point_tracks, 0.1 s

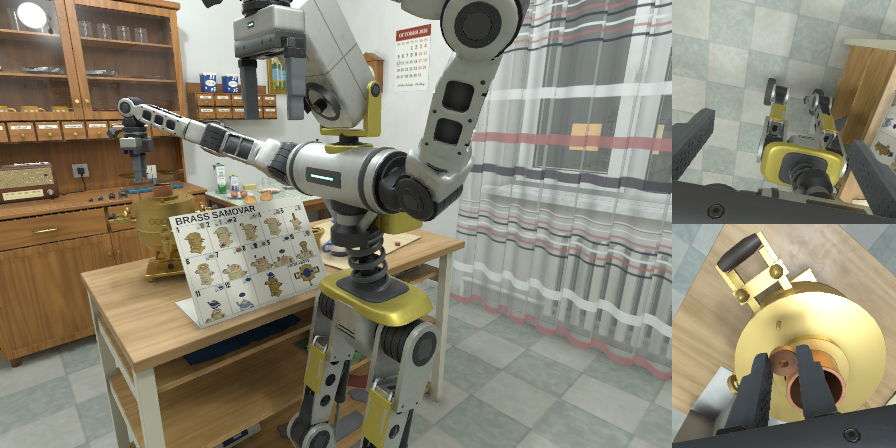R -619 -153 1262, 0 96 27, 0 -27 96, 22. L -89 -157 553, 1 96 27, -63 -20 75, 110. Base. Camera 524, -1 -96 -27
0: (134.9, 136.3, 1.231)
1: (136.9, 175.9, 1.242)
2: (143.1, 174.0, 1.282)
10: (265.8, 14.8, 0.521)
11: (249.1, 110.4, 0.602)
12: (296.6, 109.4, 0.504)
base: (0.000, 0.000, 0.000)

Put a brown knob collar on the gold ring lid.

0: (135.1, 137.1, 1.232)
1: (138.7, 176.1, 1.254)
2: (141.7, 175.2, 1.273)
10: (266.8, 14.6, 0.521)
11: (249.8, 110.2, 0.602)
12: (297.4, 109.1, 0.505)
base: (-0.001, 0.000, 0.000)
